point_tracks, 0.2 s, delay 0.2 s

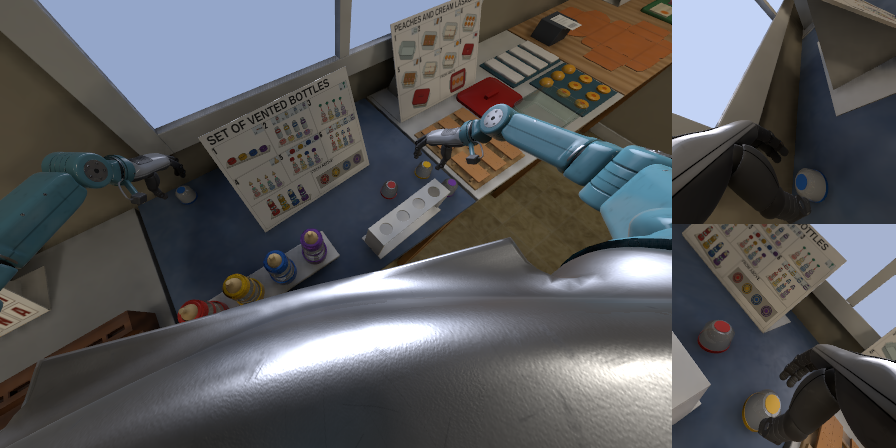R 296 -204 734, 0 42 91, -76 -59 28, 59, tips 15 11 124, 21 85 126, 4 84 125. L -465 -113 650, -15 37 92, -30 87 -40, 62, tips 15 -8 124, 21 -86 126, 4 -85 125. Base. Camera 647, 0 -42 -91
0: (443.5, 129.8, 0.625)
1: (438.3, 165.8, 0.723)
2: (416.9, 153.1, 0.745)
3: (0.015, 0.011, 0.124)
4: (0.021, 0.085, 0.126)
5: (0.004, 0.084, 0.125)
10: (145.4, 156.0, 0.540)
11: (162.3, 194.9, 0.633)
12: (179.3, 171.8, 0.666)
13: (0.015, -0.008, 0.124)
14: (0.021, -0.086, 0.126)
15: (0.004, -0.085, 0.125)
base: (0.000, 0.000, 0.000)

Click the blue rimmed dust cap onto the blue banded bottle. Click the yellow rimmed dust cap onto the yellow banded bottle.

0: (443.6, 129.7, 0.625)
1: (438.6, 165.9, 0.723)
2: (416.7, 152.8, 0.745)
3: (0.015, 0.009, 0.124)
5: (0.004, 0.086, 0.125)
10: (155.4, 161.5, 0.582)
11: (167.8, 196.1, 0.676)
12: (184.4, 174.6, 0.708)
14: (0.021, -0.085, 0.126)
15: (0.003, -0.085, 0.125)
